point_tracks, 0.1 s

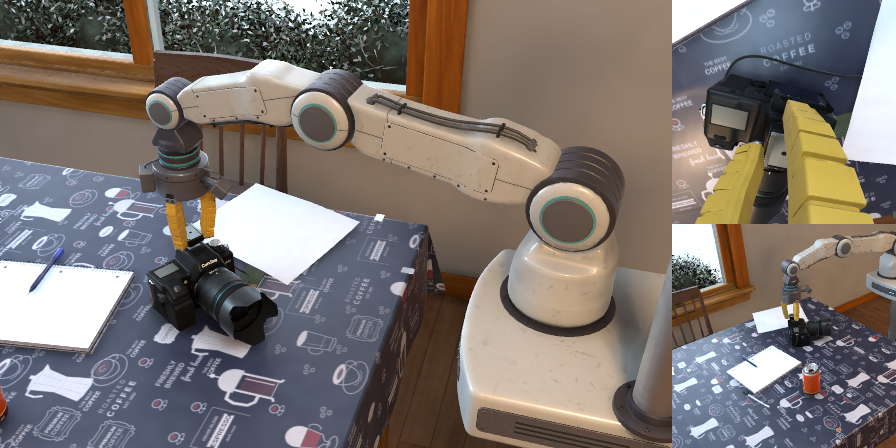R -245 19 1313, 0 82 57, 32 -54 78, 34. Camera 876, -1 -83 -56
0: (181.2, 173.3, 1.244)
1: (181.3, 243.5, 1.292)
2: (196.2, 225.8, 1.334)

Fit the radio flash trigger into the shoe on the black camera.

0: (180.9, 172.2, 1.244)
1: (185.3, 237.2, 1.304)
2: (191.6, 229.8, 1.321)
